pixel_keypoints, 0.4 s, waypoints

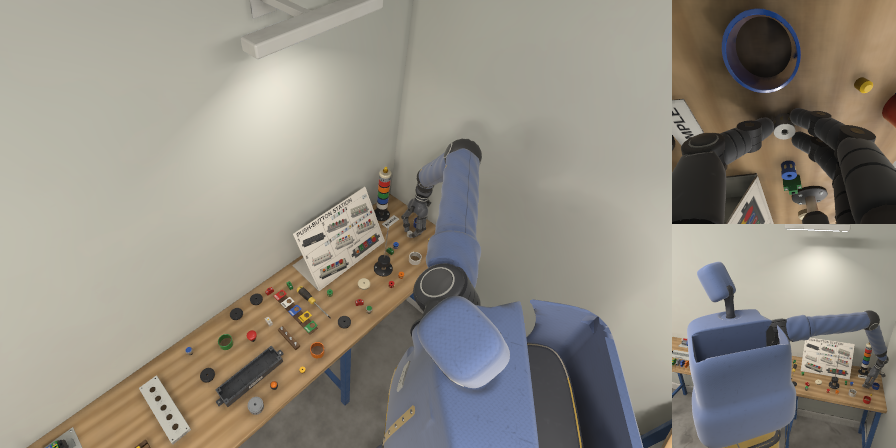R 366 35 2050, -16 82 55, 58 53 -62, 20, tips 0 -24 177, 15 16 179, -15 21 178. Base. Camera 2386, -1 -66 -75

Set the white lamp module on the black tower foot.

R580480502571508499574512505t500508497i500493497m500493498 B500500500
